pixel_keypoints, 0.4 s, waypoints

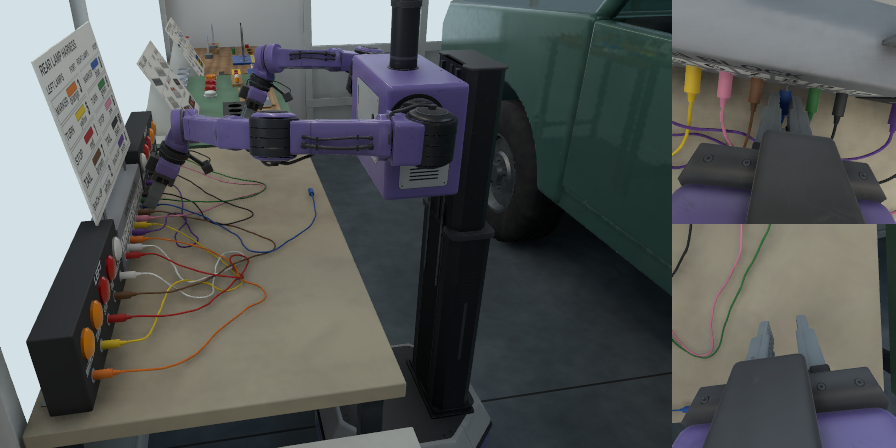R -271 -288 1653, -42 84 35, -18 -45 87, 30. L -447 -55 1364, -49 81 32, -19 -45 87, 12. Base. Camera 626, 0 -89 -46

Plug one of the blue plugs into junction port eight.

R422296500 L326403498308462494307468502 B500500500
